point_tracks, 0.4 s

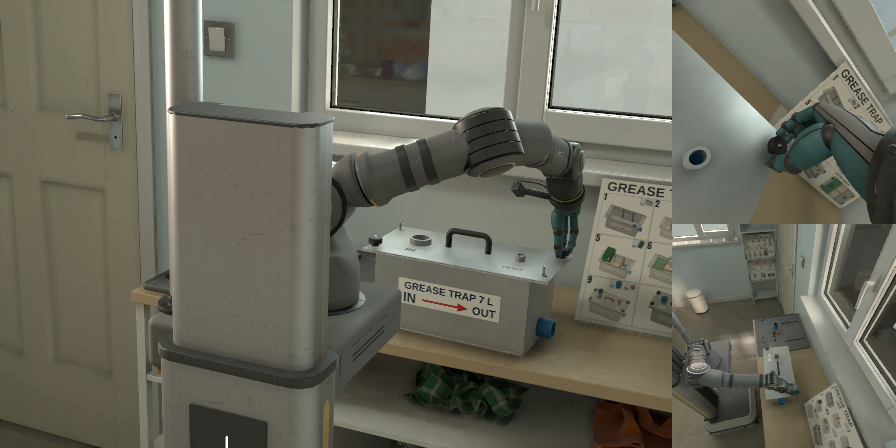R 425 47 1752, -3 97 26, 49 -21 85, 29, tips 13 19 104, 18 60 106, 3 60 105. Base. Camera 692, 3 -96 -28
0: (567.0, 185.6, 1.721)
1: (557.2, 250.9, 1.732)
2: (564.5, 244.8, 1.773)
3: (0.013, 0.019, 0.104)
4: (0.018, 0.060, 0.106)
5: (0.003, 0.060, 0.105)
base: (0.000, 0.000, 0.000)

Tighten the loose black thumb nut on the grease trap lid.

0: (568.4, 185.4, 1.718)
1: (563.5, 249.9, 1.737)
2: (560.2, 245.0, 1.766)
3: (0.014, 0.035, 0.100)
4: (0.017, 0.048, 0.103)
5: (0.003, 0.056, 0.104)
